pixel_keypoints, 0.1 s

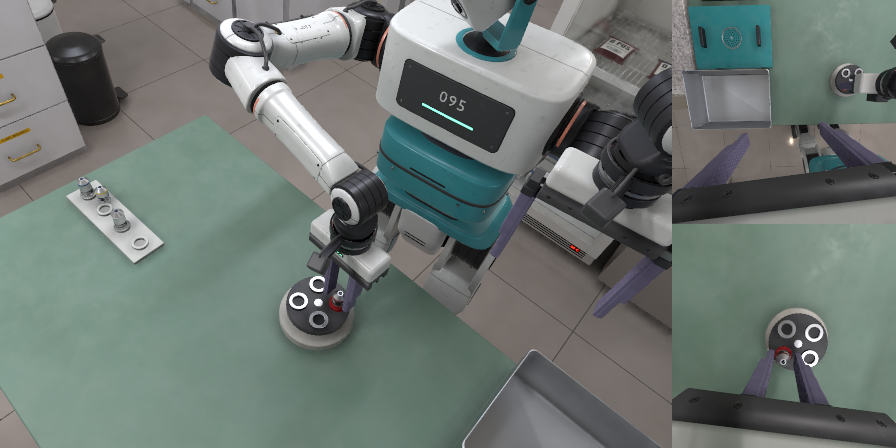R 6 125 859, -10 62 78, -71 -59 39, 36. L 270 64 614, -10 62 78, -80 -51 31, 128. Base. Camera 824, 10 -62 -78

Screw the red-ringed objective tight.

R510546500518612509487597492 L761484500 B500500500
